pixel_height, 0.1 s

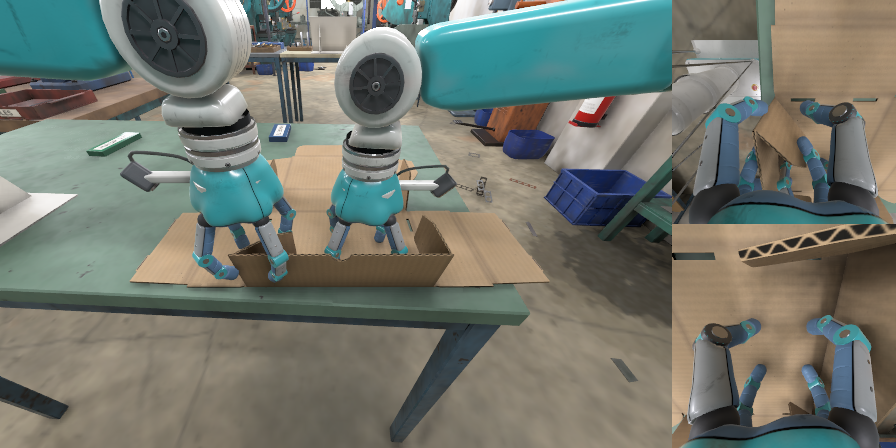R 36 254 245, 0 100 0, -71 0 -71, 68, tips 0 -41 123, 41 0 123, 0 40 123, -40 0 123. L -96 221 206, 0 100 0, -71 0 71, 55, tips 0 32 123, 32 0 123, 0 -37 123, -31 0 123. Base. Head 0 40. Camera 269, 0 64 77, 100 0 0

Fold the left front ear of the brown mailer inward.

R361254005500500499508t500500500i503500501m500508501r492500501 L262255048500500500455t500479490i469500484m500534485r530500485 B500500500
